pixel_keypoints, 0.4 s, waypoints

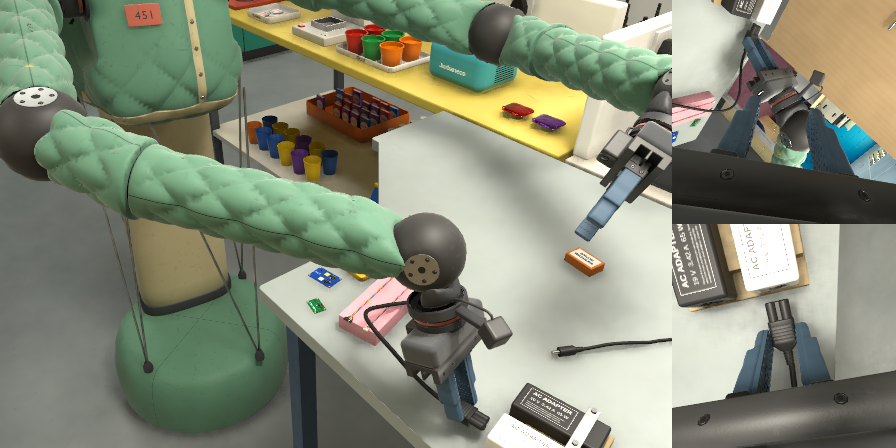R 153 219 744, 26 90 35, -64 43 -64, 23. L 307 -2 723, -65 74 -16, -12 -30 -95, 44. Camera 639, 0 -82 -57

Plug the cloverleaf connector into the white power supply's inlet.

R607644497630759488622774507 L811388500
